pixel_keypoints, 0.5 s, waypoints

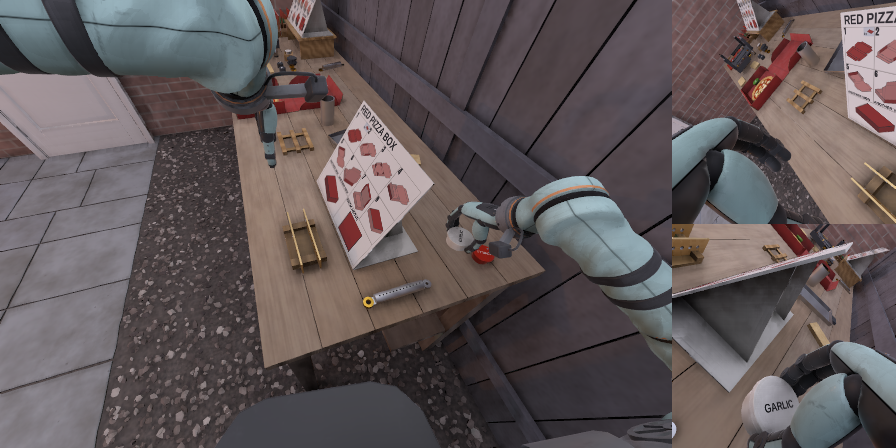R 252 27 508, -2 63 78, -31 -74 59, 39, tips 13 11 104, 18 64 106, 3 62 105. L -106 -123 402, -2 63 77, 22 76 -61, 54, tips 13 -6 104, 18 -73 105, 3 -73 105. Base. Head -8 44. Camera 552, 2 -63 -77

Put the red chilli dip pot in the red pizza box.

R651455499629532508616506491t501516498i499488498m501495499 L415259499435405503432367496t500500500i500500500m500499500 B490483418
